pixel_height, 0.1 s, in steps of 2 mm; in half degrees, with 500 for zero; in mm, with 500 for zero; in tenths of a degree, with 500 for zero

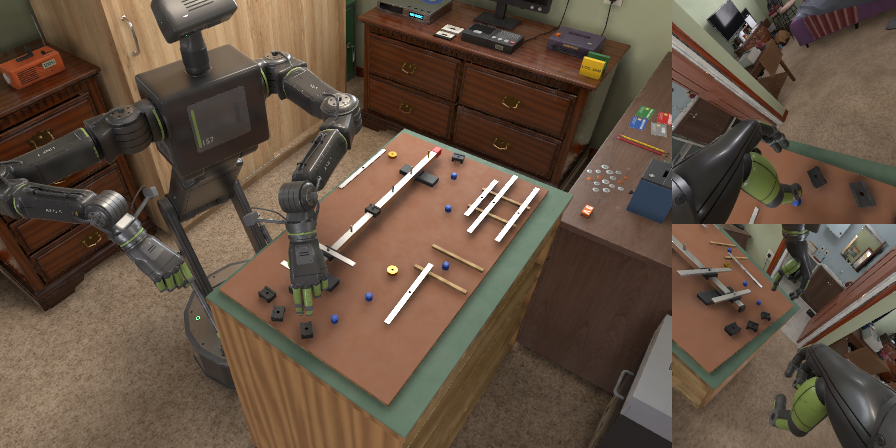R -383 915 757, 0 100 1, 89 0 -46, 15, tips 18 26 107, 17 68 107, 6 43 74, -10 40 66, -21 39 60. L -96 918 717, 0 100 0, -15 0 99, 56, tips 15 -11 125, 24 -82 126, 6 -82 126, -10 -40 66, -21 -39 60. Base. Camera 1926, -2 70 72, 100 3 0

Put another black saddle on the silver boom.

R174283506500500500501t500500501i500500500m500500500r500500499l501500500 L303307485500500500501t500501500i500499500m500499500r500500500l500500500 B500500500
